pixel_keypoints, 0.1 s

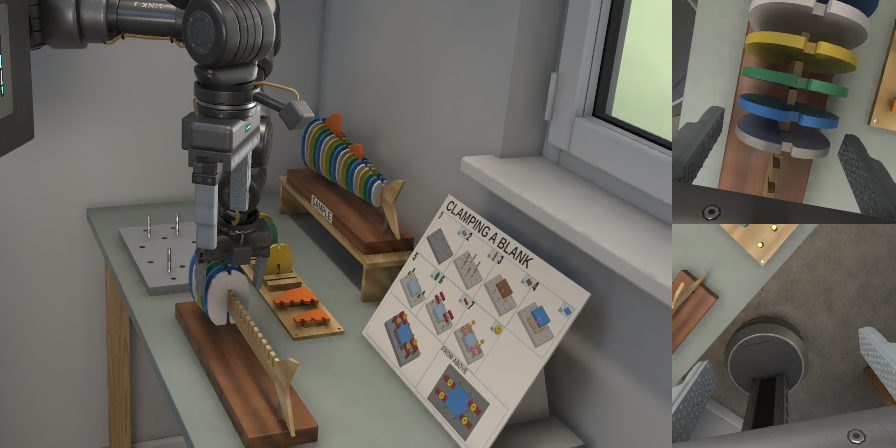R -125 -7 1067, -7 93 37, -19 35 -92, 110. L -181 101 1624, -16 79 59, 93 -9 37, 89. Base. Camera 835, 7 -93 -37

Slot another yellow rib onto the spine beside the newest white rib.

R389333500404460500368520500 L401461490424542491363552491 B500500500
